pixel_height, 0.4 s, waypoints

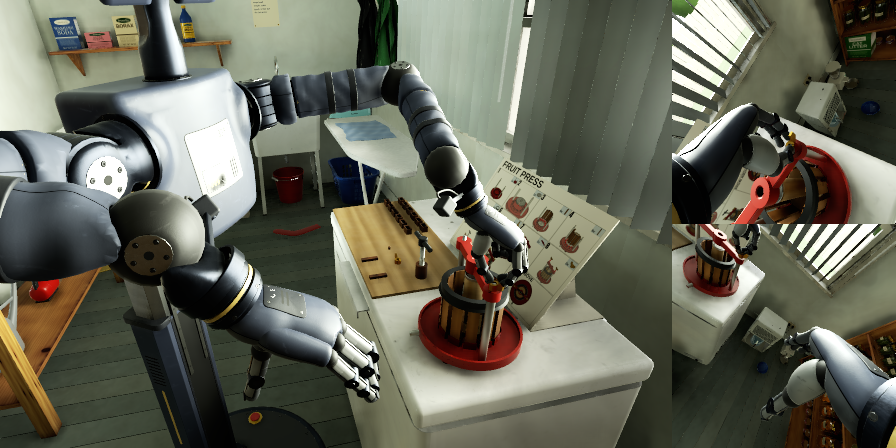R -45 341 301, 0 100 0, 99 0 16, 96, tips 15 -12 123, 21 106 124, 4 106 125, -13 107 122, -28 104 102. L 266 441 607, 0 100 0, -91 0 41, 6, tips 18 -39 120, 23 -63 124, 6 -58 121, -10 -40 63, -21 -40 57. Base. Camera 667, -2 46 89, 100 5 0

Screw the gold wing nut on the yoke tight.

R308380326 L495277226499532500496t498499501i500505500m500499502r500500495l501499498 B500500500
